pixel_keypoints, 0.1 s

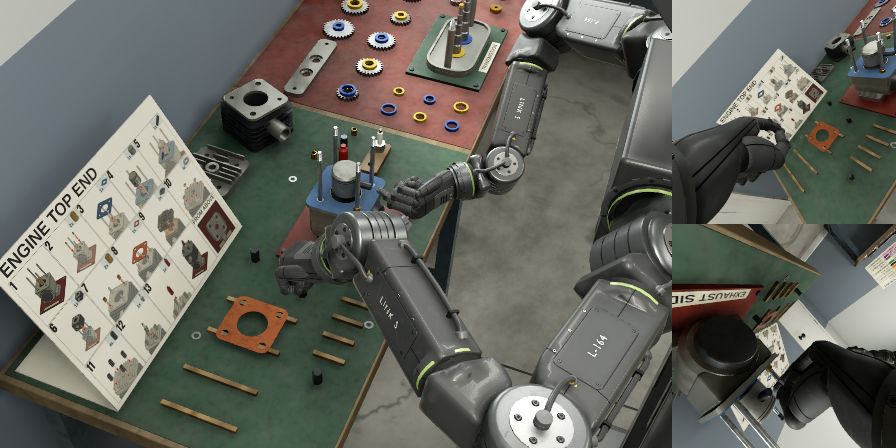R 80 -56 1439, -93 -28 25, -37 78 -50, 0, tips 18 37 67, 14 40 104, 5 37 63, -8 34 55, -19 33 50. L -33 90 1126, 0 69 72, 80 44 -42, 0, tips 28 -65 79, 24 -92 102, 5 -34 54, -8 -32 49, -18 -32 46. Base. Camera 1954, 1 -68 -73

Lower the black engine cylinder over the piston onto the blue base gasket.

R610476501544440501540454501t500500500i500499500m500500500r500500500l500500500 L472508500t500500500i500499500m500500500r500501500l500500500 B500500500
